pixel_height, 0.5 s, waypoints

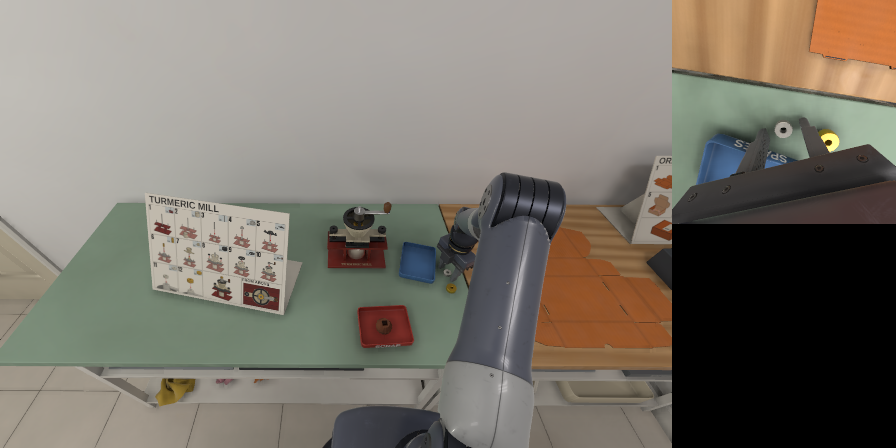R 356 765 539, 1 100 0, 43 0 -90, 45. Base. Camera 781, 0 71 70, 100 0 0

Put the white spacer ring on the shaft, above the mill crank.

R447271013500500500466 B500500500
